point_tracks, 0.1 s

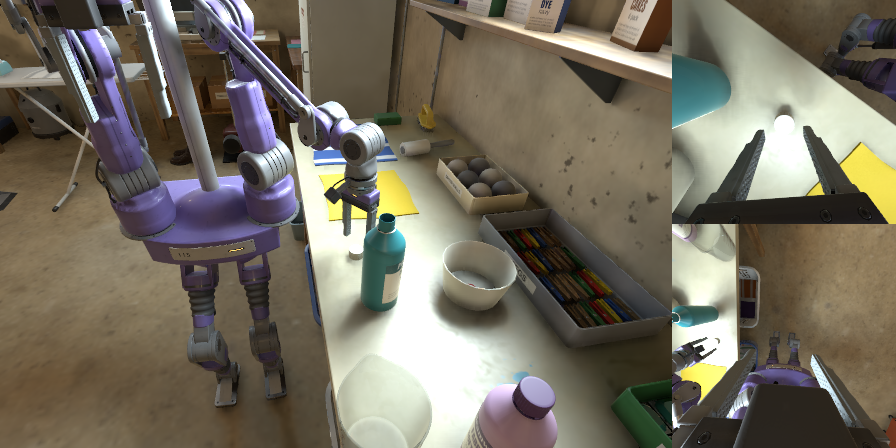R -271 -148 459, 0 80 61, -99 10 -13, 80. L 52 30 844, 0 79 61, -74 -41 53, 55. Camera 596, 0 -80 -61
0: (86.7, 0.1, 0.386)
1: (166.4, 106.8, 0.465)
2: (84.4, 111.2, 0.452)
10: (358.8, 193.2, 0.771)
11: (344.8, 229.0, 0.864)
12: (369.2, 242.5, 0.824)

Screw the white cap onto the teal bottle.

0: (86.6, 0.1, 0.386)
1: (166.3, 106.8, 0.465)
2: (84.4, 111.2, 0.452)
10: (358.1, 196.5, 0.775)
11: (344.2, 231.8, 0.869)
12: (368.5, 245.3, 0.828)
